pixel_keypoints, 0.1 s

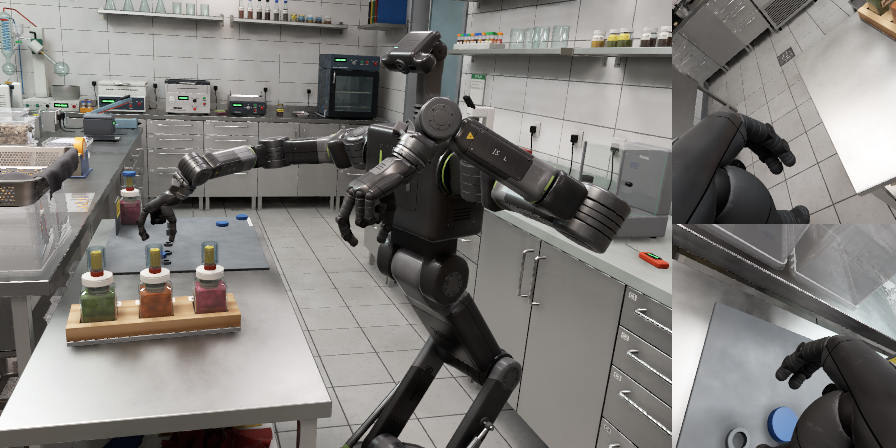R -497 34 1678, -5 96 27, -99 -8 11, 61, tips 15 9 124, 24 84 125, 6 85 125, -10 40 66, -21 39 60. L 52 20 1008, -5 97 26, 95 -4 32, 37, tips 15 -21 125, 24 -73 125, 7 -73 125, -10 -40 66, -21 -39 59. Base. Camera 585, 5 -96 -26

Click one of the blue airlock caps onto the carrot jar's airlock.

R321463527338526525309521528t500500500i500500500m500501500r500500499l500500500 L534411500546515501513518499t500500500m500500499r500500500l501500500 B500500500
